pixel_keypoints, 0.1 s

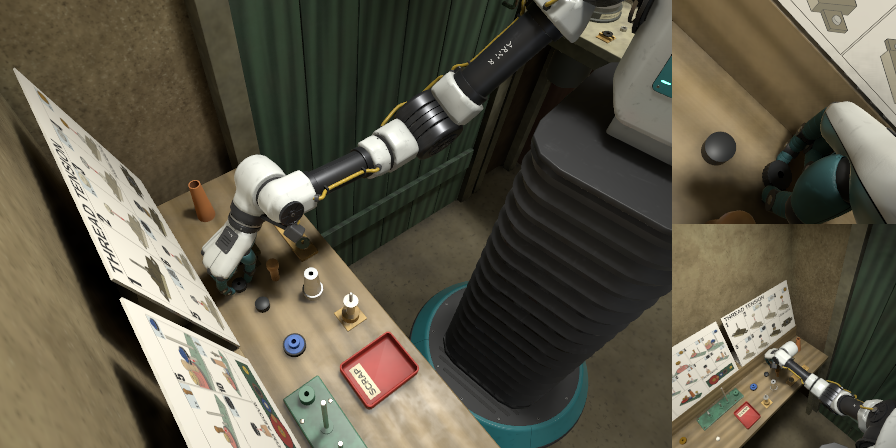R -185 113 860, 1 59 80, -70 58 -42, 12, tips 16 27 124, 15 65 125, 7 45 63, -10 43 56, -22 42 50. Base. Camera 774, -1 -59 -80

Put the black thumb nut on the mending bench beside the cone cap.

R389536501406583498398592504t500505499i501494498r500499501l500500500 B500500500
